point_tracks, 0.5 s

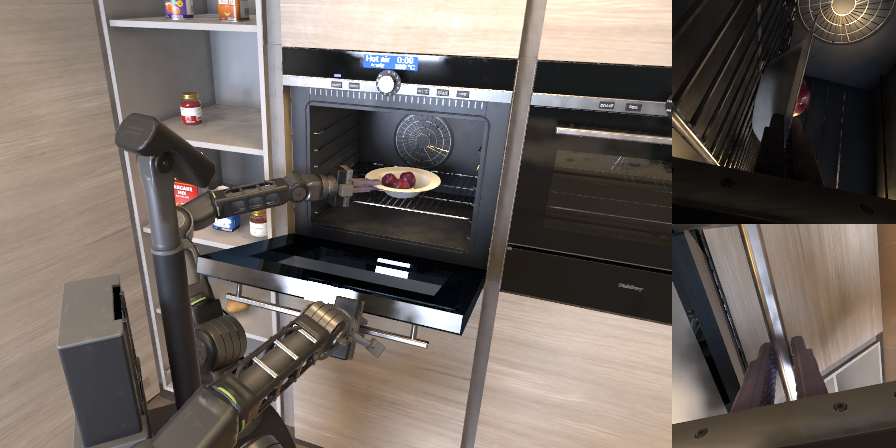R 49 219 1080, 28 20 94, -22 97 -14, 18. L 119 -117 1535, 89 -7 44, 11 -92 -37, 4. Camera 1640, 1 -91 -41
0: (343.3, 326.6, 0.967)
1: (360.2, 318.3, 1.083)
2: (356.3, 336.2, 1.077)
10: (339.1, 185.3, 1.482)
11: (375.4, 179.8, 1.531)
12: (374.3, 187.5, 1.540)

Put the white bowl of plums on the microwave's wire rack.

0: (344.3, 325.6, 0.969)
1: (360.4, 320.3, 1.084)
2: (357.4, 334.0, 1.079)
10: (339.4, 186.2, 1.483)
11: (376.3, 177.3, 1.528)
12: (373.9, 192.6, 1.545)
